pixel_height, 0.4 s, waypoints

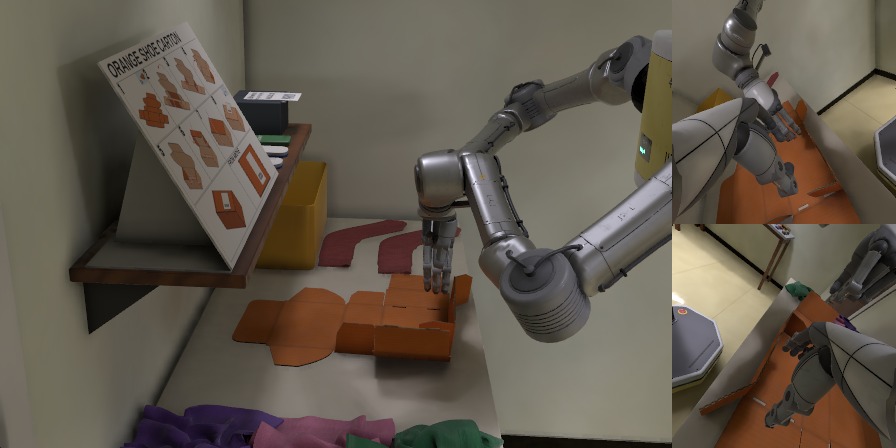R 232 706 1574, 0 100 2, -12 2 -99, 99, tips 9 -6 133, 25 108 135, 6 110 135, -11 109 131. L 210 612 1429, 0 100 1, -13 1 -99, 23, tips 15 -21 122, 17 -74 124, 7 -46 79, -11 -44 71. Base. Camera 803, 0 35 94, 100 -1 0

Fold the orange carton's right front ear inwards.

R439264116500501500501t500500500i500501500m500500500r500501500 L441261189500500500496t501495501i500500500m500499501r500500501 B500500500
